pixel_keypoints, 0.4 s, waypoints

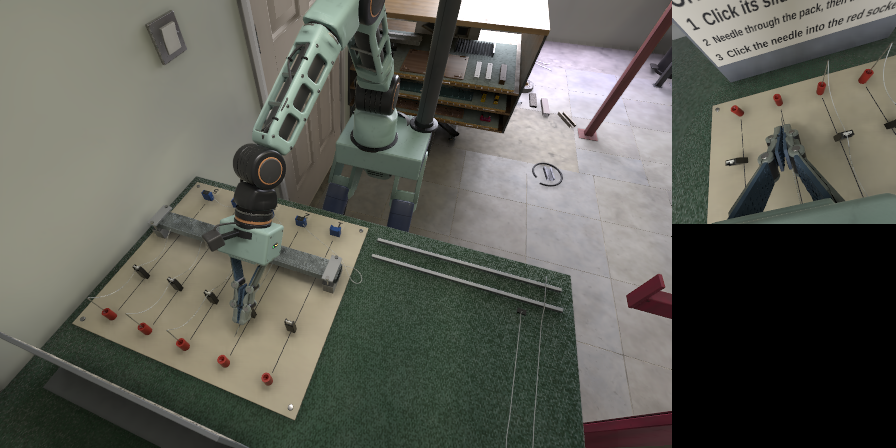R -178 168 624, -19 94 29, -94 -26 23, 0. Base. Camera 644, -2 -62 -78

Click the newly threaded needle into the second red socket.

R413547505407636495400632493 B500500500
